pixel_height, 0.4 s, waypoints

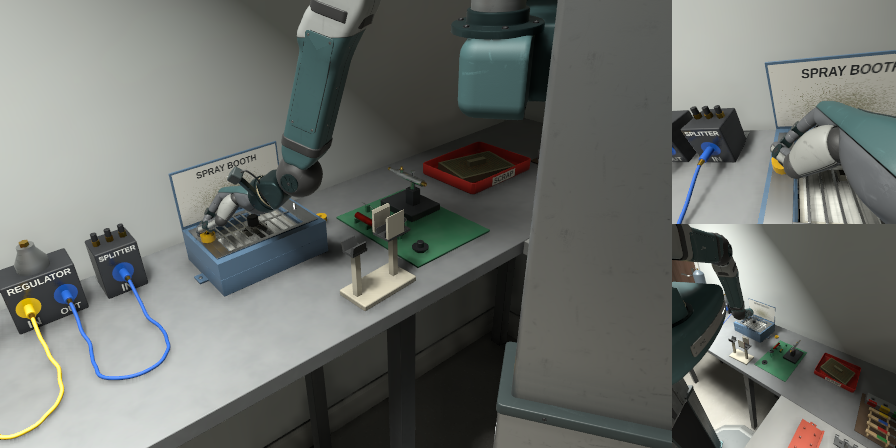R -277 503 879, -68 68 -26, -36 0 93, 0, tips 26 53 116, 18 57 124, 7 45 63. Camera 590, -3 49 87, 100 7 0

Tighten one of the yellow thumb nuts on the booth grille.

R210233087500500499524t489465508i497518501m500500509
